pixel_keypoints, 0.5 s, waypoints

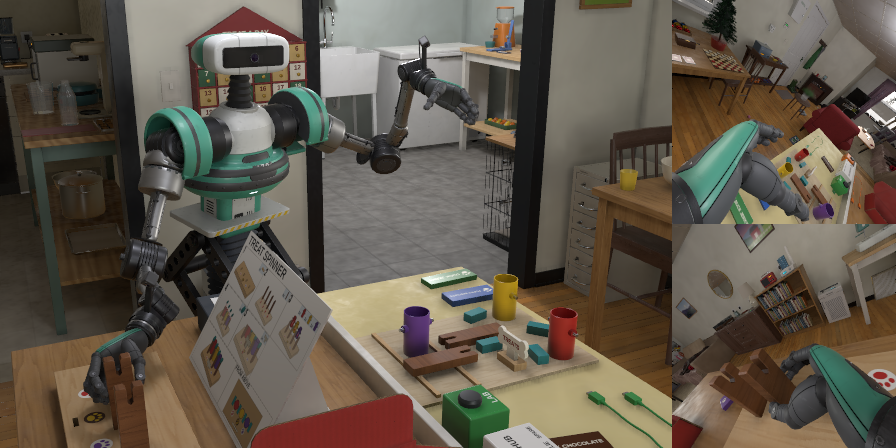R -369 285 1324, 36 62 -69, -93 15 -35, 38, tips 15 19 124, 24 73 126, 6 73 125, -10 43 56, -22 42 51. L 286 -285 1927, -13 65 -75, -99 -14 5, 96, tips 15 12 123, 21 -106 124, 4 -106 125, -13 -107 122, -28 -104 102. Base. Camera 1592, -1 -95 -32

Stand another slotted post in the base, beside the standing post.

R277676503300747501274756505t502518496i499491498m500492497r500499500l500500500 L614291500 B500500500
